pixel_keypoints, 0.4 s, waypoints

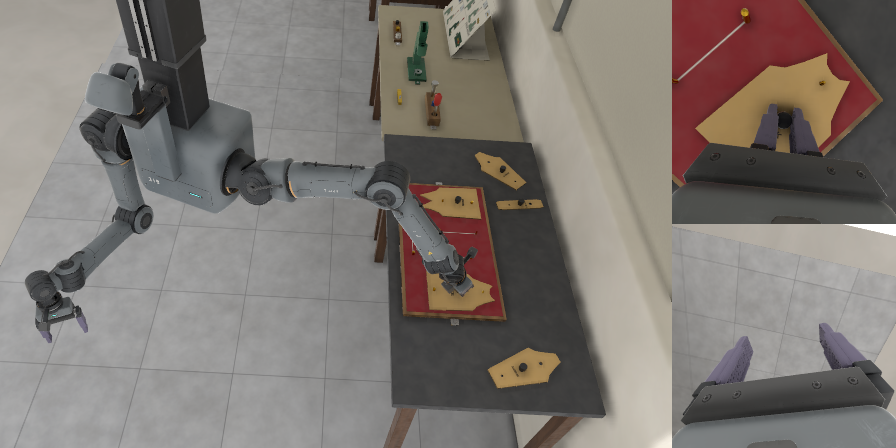R -824 331 1723, 4 75 65, -94 26 -24, 94. L 391 200 1769, 31 37 87, 59 64 -49, 21. Base. Camera 2315, 5 -63 -77

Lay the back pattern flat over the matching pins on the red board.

R218621500 L617577501628602499617584502 B500500500
